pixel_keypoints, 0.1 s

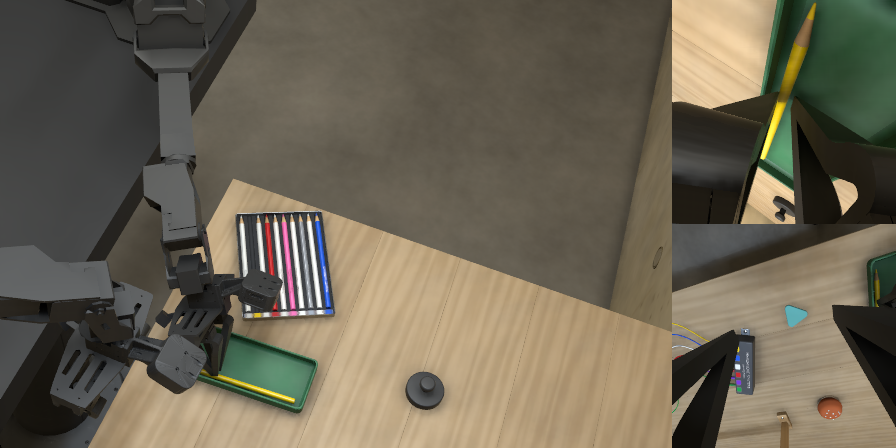R -262 183 1092, -14 59 80, 35 -72 59, 66. L -163 194 1307, 16 88 44, 22 -47 86, 10. Camera 1212, 11 -57 -81

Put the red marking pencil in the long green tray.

R265660500 L365563497385668497375687498
